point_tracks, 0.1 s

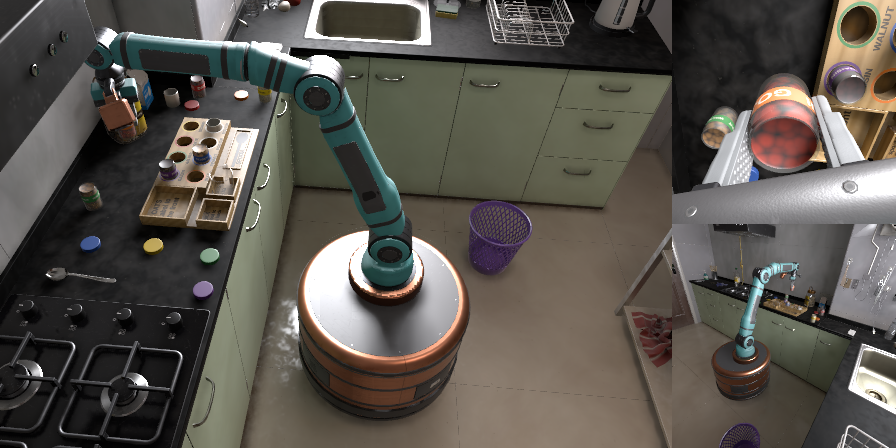R -588 -283 1513, -2 68 73, 96 -18 20, 45. Base. Camera 1953, 2 -68 -73
0: (111.6, 83.6, 1.425)
1: (111.3, 122.8, 1.506)
2: (135.7, 119.4, 1.519)
base: (0.000, 0.000, 0.000)

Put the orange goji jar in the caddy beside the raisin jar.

0: (140.9, 88.0, 1.417)
1: (140.0, 128.0, 1.496)
2: (163.2, 122.8, 1.513)
